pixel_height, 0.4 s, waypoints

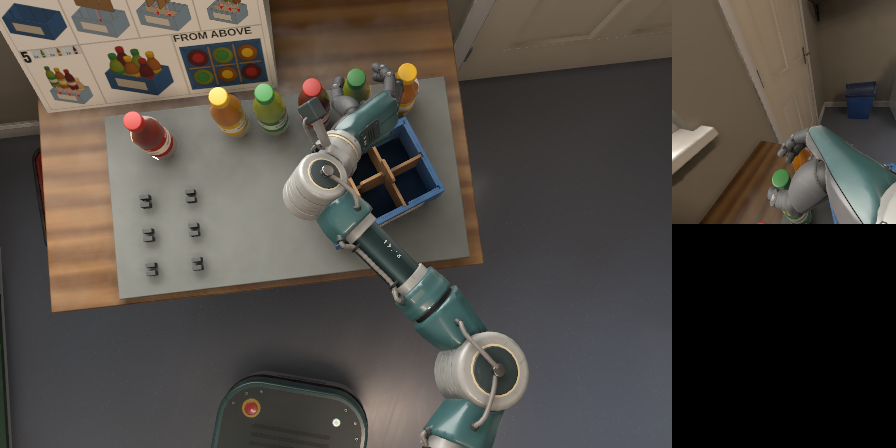R 30 951 322, -19 62 76, 97 0 24, 42, tips 15 18 124, 24 76 125, 6 75 125, -10 40 66, -22 39 59. Base. Camera 1155, 0 99 11, 100 0 0

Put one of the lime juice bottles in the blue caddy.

R356083163500500500492t500504500i500495500m500495500r500500499l500500500 B500500500
